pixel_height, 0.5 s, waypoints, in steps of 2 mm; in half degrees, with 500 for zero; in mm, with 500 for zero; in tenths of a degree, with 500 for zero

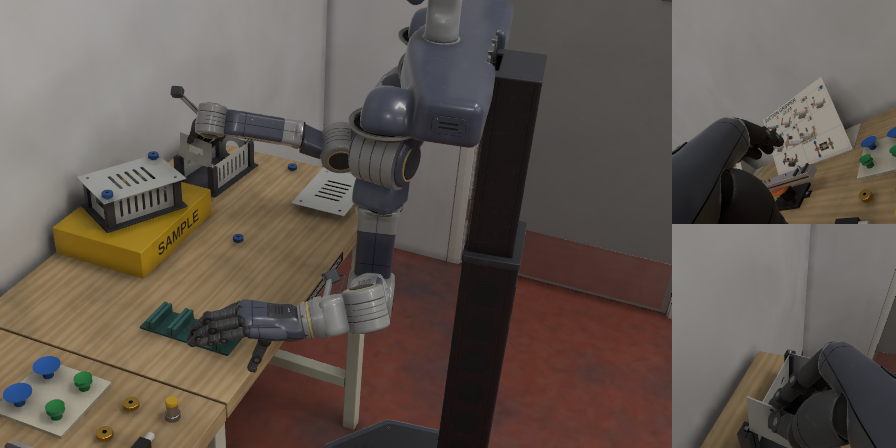R -316 1007 1963, -52 78 35, 42 -13 90, 0, tips 15 39 124, 21 52 126, 4 51 124, -12 48 122, -28 49 109. L -143 933 1090, -64 77 -5, 76 64 7, 96, tips 15 12 123, 21 -106 124, 4 -106 125, -13 -107 122, -28 -104 102. Base. Camera 2009, 2 54 84, 100 -4 0

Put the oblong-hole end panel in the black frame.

R191138499496500493500t500510497i499494498m500499500r500498499l500500500 L224348538
